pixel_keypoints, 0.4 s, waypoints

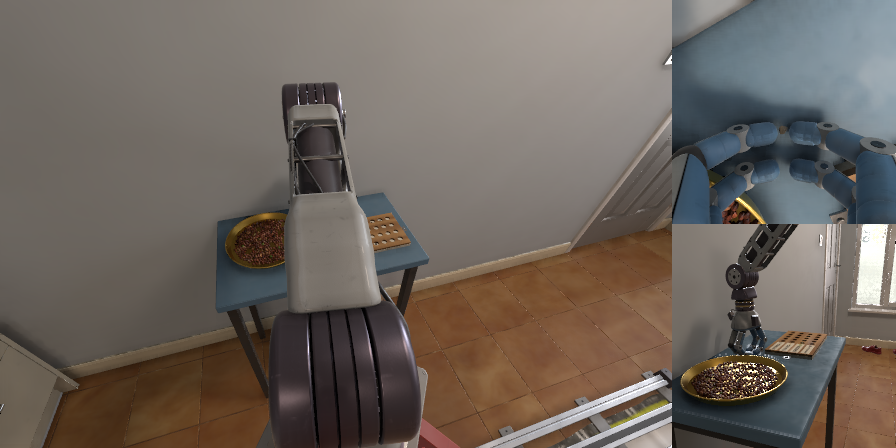R -75 -7 1068, 0 78 63, 99 8 -10, 9, tips 18 -13 130, 18 12 131, -18 12 130, -18 -12 130. Head -69 42. Camera 707, 0 -75 -66

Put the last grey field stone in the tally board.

R477456504477497503481497504t500502500i500498500m500498500r500501500
